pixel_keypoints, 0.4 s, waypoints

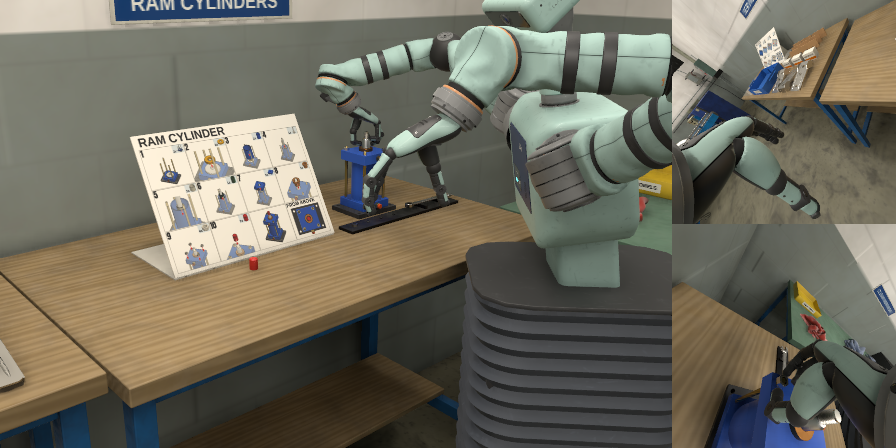R 79 -201 1850, -1 94 33, 96 -8 26, 12, tips 14 22 90, 14 56 92, 5 37 62. L 89 -28 895, -1 94 33, 96 -7 25, 81, tips 13 10 103, 18 -89 104, 3 -90 105. Base. Camera 576, 1 -94 -33

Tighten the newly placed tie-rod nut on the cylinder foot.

R530315500525384500534383499t500505500i501495500m500500500 L574324500606461500532469501
